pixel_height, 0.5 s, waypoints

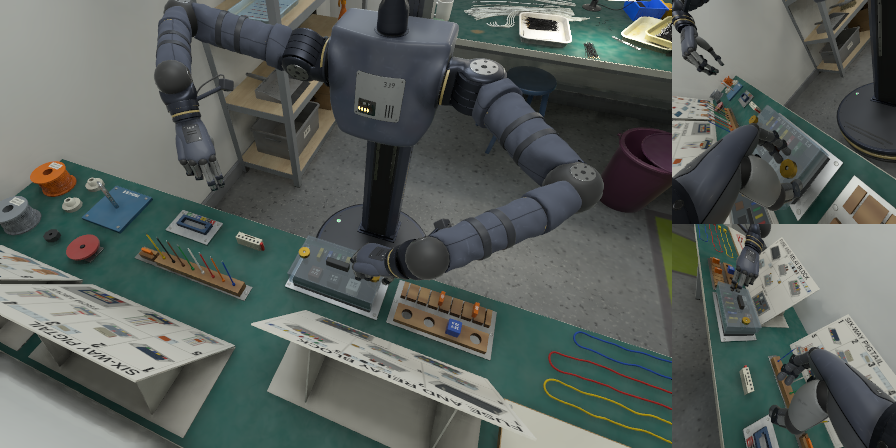R -294 585 602, 0 100 -1, 36 -1 -93, 36, tips 15 21 124, 23 72 125, 7 73 126, -10 40 66, -21 39 59. L 76 705 402, 0 100 0, 77 0 -64, 36, tips 21 -21 124, 24 -74 126, 6 -69 124, -10 -40 60, -22 -40 54. Base. Camera 796, -1 79 62, 100 2 0

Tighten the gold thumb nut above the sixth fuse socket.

R214176211500500500501t500500500i501501500r500500500l500500500 L373274091500500500501t494499500i500502500m500496502r500501505l500501506
